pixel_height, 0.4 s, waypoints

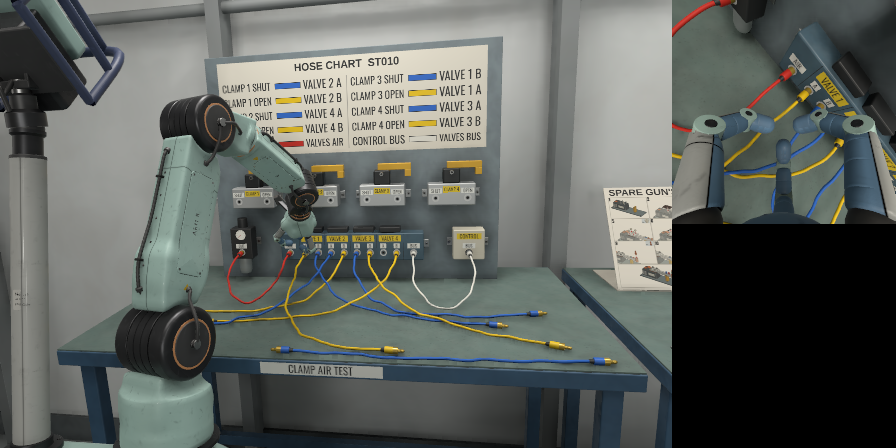R -125 311 1305, -14 71 69, 97 -3 22, 24, tips 0 -20 133, 17 10 133, -18 10 133. Base. Camera 463, -1 19 98, 100 4 0

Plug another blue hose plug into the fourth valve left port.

R296253149501451486499t500500500i500500500m500500500 B500500500
